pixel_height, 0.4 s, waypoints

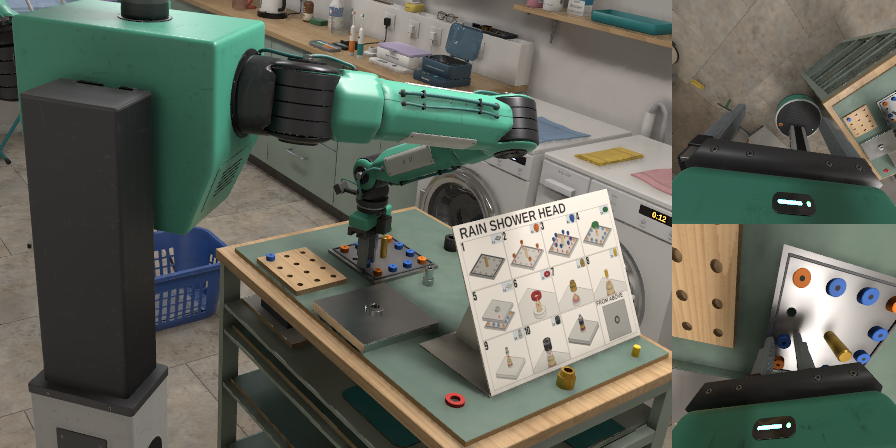R 126 799 1607, 0 100 0, 53 0 85, 27. L -407 431 1857, 0 100 0, 96 0 -27, 110. Base. Camera 837, 3 41 91, 100 -7 0

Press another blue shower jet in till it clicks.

R366254050500500500506 L144052406500500500500 B500500500
